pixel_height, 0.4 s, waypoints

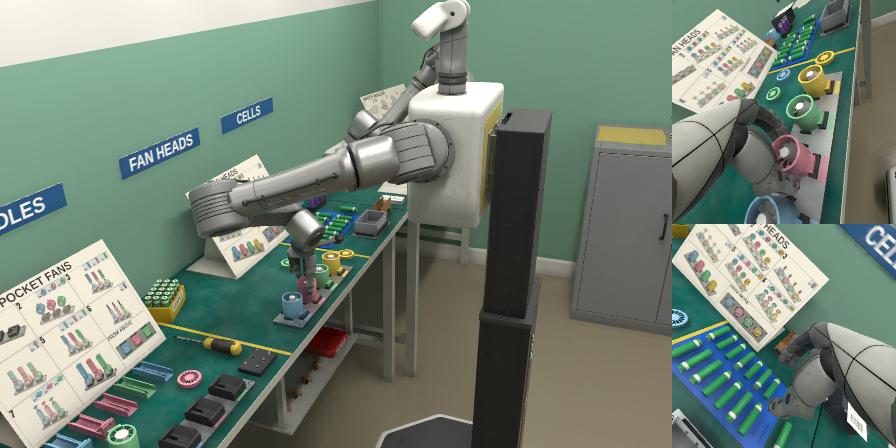R -30 693 1987, -1 100 0, -99 -1 14, 56, tips 13 15 134, 25 87 136, 7 87 136, -11 43 71. L -110 800 1437, 2 100 -2, 33 -3 -94, 59, tips 12 -13 134, 26 -88 135, 7 -88 135, -11 -46 60. Base. Camera 863, -1 40 92, 100 4 0

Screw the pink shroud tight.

R334180168500500500501t500500500i500500500m500499500r500500499 L305281063500395502499t500499500i500499500m500501500r500503510 B500500500
